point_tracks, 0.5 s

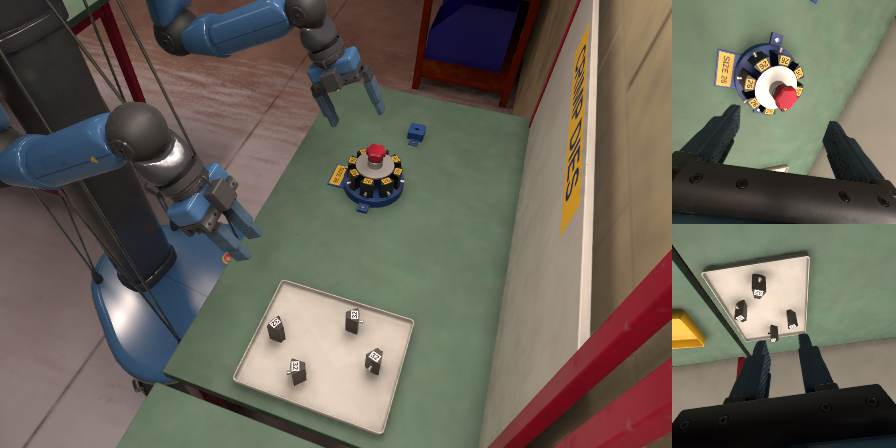R -139 28 733, 51 65 56, 28 -74 60, 34. L 41 -226 966, 42 70 58, 87 -14 -47, 94. Camera 800, 0 -63 -78
0: (191.6, 187.0, 0.665)
1: (237.5, 254.6, 0.716)
2: (251.4, 227.9, 0.749)
10: (330.0, 58.7, 0.896)
11: (380.9, 104.6, 0.939)
12: (330.7, 118.4, 0.992)

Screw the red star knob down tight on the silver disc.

0: (191.8, 187.2, 0.665)
1: (237.7, 254.8, 0.716)
2: (251.6, 228.1, 0.749)
10: (327.7, 57.9, 0.897)
11: (379.7, 102.8, 0.939)
12: (329.8, 118.2, 0.992)
